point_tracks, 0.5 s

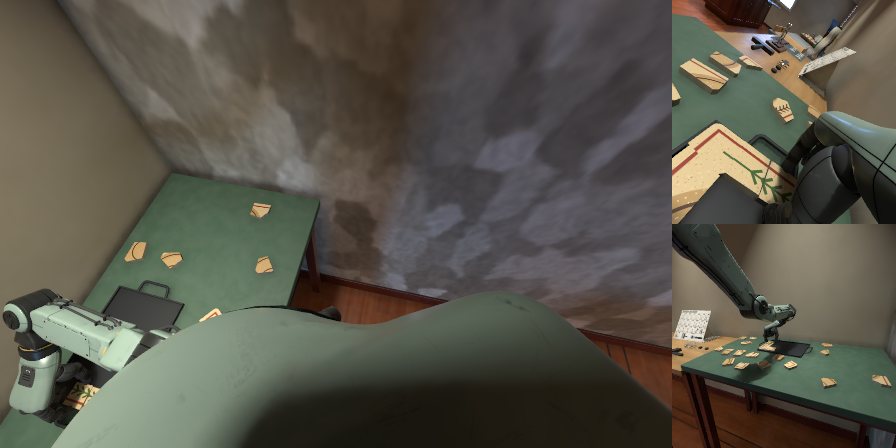R -627 412 712, -2 60 80, -22 78 -59, 28, tips 19 23 149, 19 87 150, 8 54 76, -13 52 67. Base. Camera 850, 0 -53 -85
0: (35.3, 386.4, 0.616)
1: (82.1, 383.2, 0.726)
2: (67.4, 405.5, 0.698)
3: (0.019, 0.023, 0.149)
4: (0.019, 0.087, 0.150)
5: (0.008, 0.054, 0.076)
6: (-0.013, 0.052, 0.067)
base: (0.000, 0.000, 0.000)

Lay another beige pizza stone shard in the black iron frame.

0: (35.1, 388.0, 0.614)
1: (79.7, 388.0, 0.720)
2: (69.7, 403.2, 0.701)
3: (0.019, 0.032, 0.148)
4: (0.020, 0.078, 0.148)
6: (-0.013, 0.051, 0.067)
